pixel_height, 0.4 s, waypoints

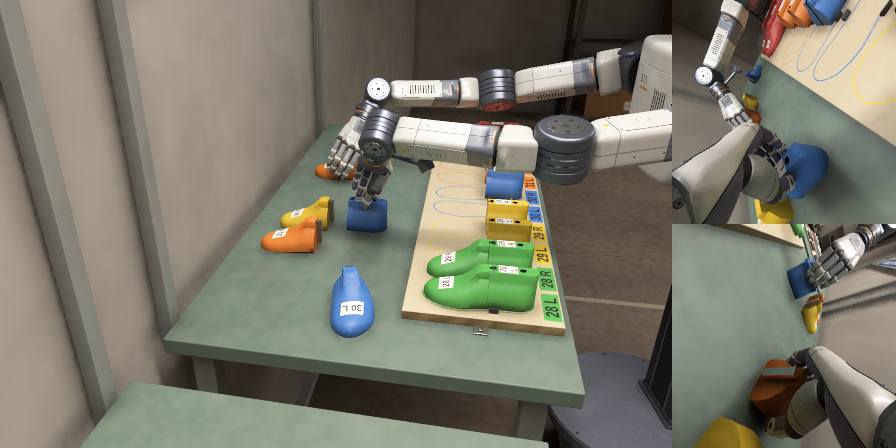R 8 584 1481, -47 88 7, -16 0 -99, 70, tips 15 4 124, 21 90 125, 4 89 125, -12 84 122, -28 86 109. L 59 540 1171, -32 94 8, -32 -2 -95, 21, tips 16 -32 123, 20 -68 125, 4 -68 125, -12 -66 121, -28 -67 109. Base. Camera 585, -1 45 89, 100 2 0

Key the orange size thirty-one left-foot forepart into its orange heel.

R343155038500499500483t503545491i499474497m500485498r500498500l500498500 L367187077501499501485t504467485i500524492m501513496r500506498l500502500 B500500500
